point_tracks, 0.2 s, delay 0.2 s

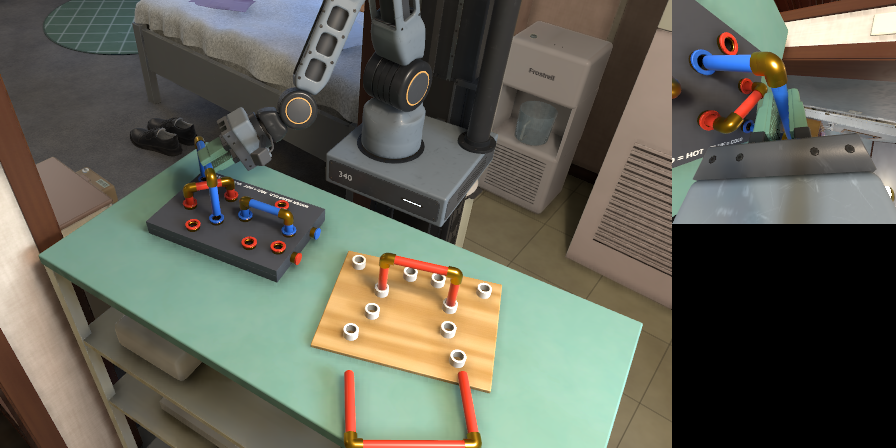R -233 -117 1067, -86 50 4, -38 -59 -71, 14. Base. Camera 1623, 3 -75 -66
0: (264.1, 126.2, 1.063)
1: (213.0, 165.6, 1.079)
2: (203.2, 153.2, 1.055)
base: (0.000, 0.000, 0.000)

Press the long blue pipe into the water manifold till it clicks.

0: (264.5, 136.3, 1.076)
1: (212.1, 172.5, 1.088)
2: (206.3, 165.4, 1.074)
